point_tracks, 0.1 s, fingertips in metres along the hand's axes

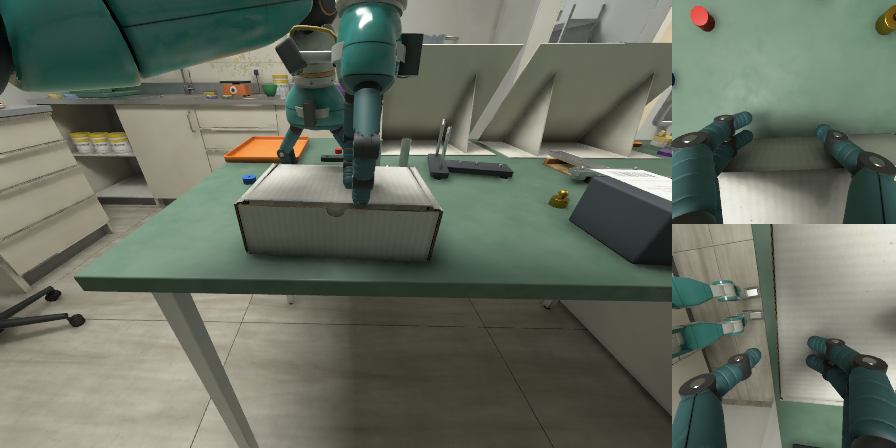R 26 -45 267, -2 91 41, 5 -40 91, 50, tips 0 -34 145, 12 34 146, -12 32 146. L -29 -88 435, 1 73 68, 98 11 -13, 70, tips 0 44 146, 12 -43 146, -12 -43 147. Base. Head 0 32. Camera 200, 0 -85 -52
0: (367.1, 50.9, 0.218)
1: (360.4, 191.1, 0.235)
2: (357.8, 175.0, 0.299)
3 thumb: (0.000, -0.034, 0.145)
4 index: (0.012, 0.034, 0.146)
5 middle: (-0.012, 0.032, 0.146)
10: (314.5, 102.3, 0.353)
11: (343.9, 176.1, 0.429)
12: (294.9, 171.8, 0.441)
13 thumb: (0.000, 0.044, 0.146)
14 index: (0.012, -0.043, 0.146)
15 middle: (-0.012, -0.043, 0.147)
base: (0.000, 0.000, 0.000)
head: (-0.002, 0.550)

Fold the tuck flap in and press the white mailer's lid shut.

0: (366.3, 62.9, 0.223)
1: (359.9, 199.6, 0.239)
2: (357.5, 182.4, 0.302)
5 middle: (-0.012, 0.031, 0.146)
10: (314.6, 102.1, 0.352)
11: (344.0, 176.0, 0.428)
12: (294.9, 171.7, 0.440)
13 thumb: (0.000, 0.044, 0.145)
head: (0.000, 0.550)
